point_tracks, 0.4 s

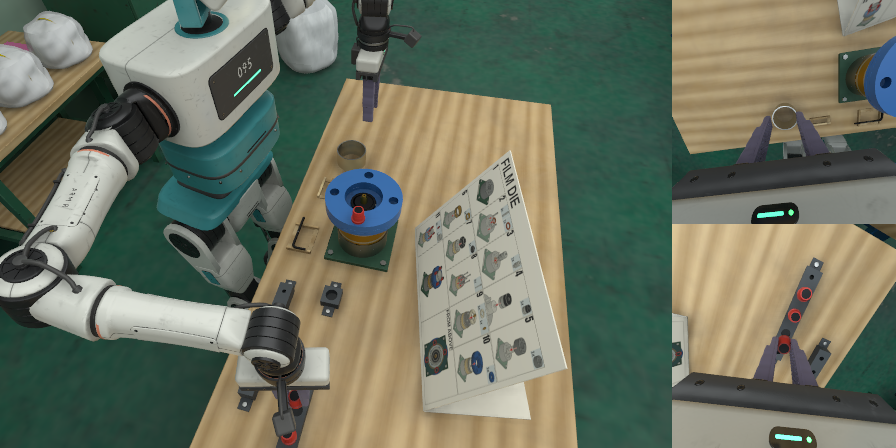R -69 295 714, 3 61 79, -100 3 2, 21. L 84 -279 1019, 3 62 79, -25 77 -59, 46. Base. Camera 824, -3 -61 -79
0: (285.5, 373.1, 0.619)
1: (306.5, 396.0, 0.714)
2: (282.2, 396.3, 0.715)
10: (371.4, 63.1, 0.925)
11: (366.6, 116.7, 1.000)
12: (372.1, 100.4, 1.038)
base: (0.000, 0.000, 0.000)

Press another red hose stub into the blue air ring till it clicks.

0: (309.1, 318.7, 0.626)
1: (320.1, 347.3, 0.722)
2: (308.6, 349.7, 0.720)
10: (371.5, 63.2, 0.925)
11: (366.6, 116.7, 1.000)
12: (372.1, 100.4, 1.038)
